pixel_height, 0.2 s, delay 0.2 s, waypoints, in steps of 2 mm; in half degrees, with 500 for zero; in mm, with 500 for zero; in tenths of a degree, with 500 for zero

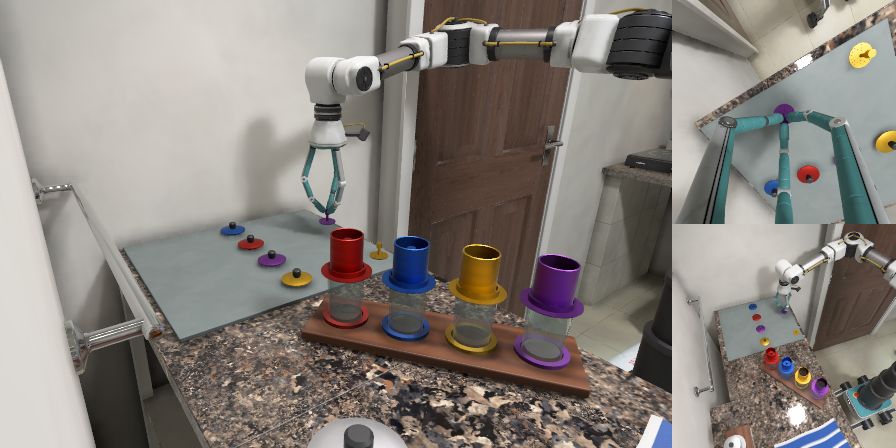R -17 327 972, 0 100 0, -41 0 -91, 6, tips 0 -8 199, 9 5 199, -8 5 199. Base. Camera 1310, 0 35 94, 100 -1 0

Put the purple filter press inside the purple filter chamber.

R356205510499501500494t500510497i488493495m513492495 B500500500
